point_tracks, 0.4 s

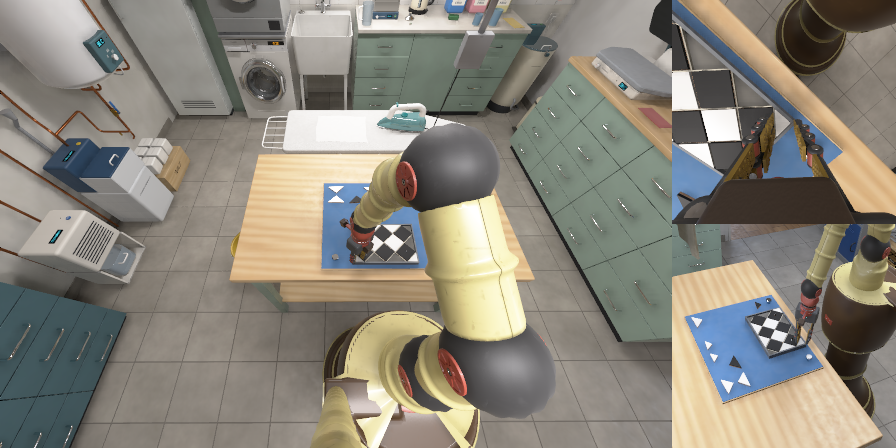R 83 130 931, 0 51 86, -70 61 -36, 32. Base. Camera 1808, 0 -51 -86
0: (358.5, 242.6, 0.828)
1: (360.2, 251.6, 0.941)
2: (351.4, 260.3, 0.922)
base: (0.000, 0.000, 0.000)

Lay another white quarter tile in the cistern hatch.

0: (361.5, 226.1, 0.842)
1: (362.4, 236.1, 0.956)
2: (354.6, 246.0, 0.934)
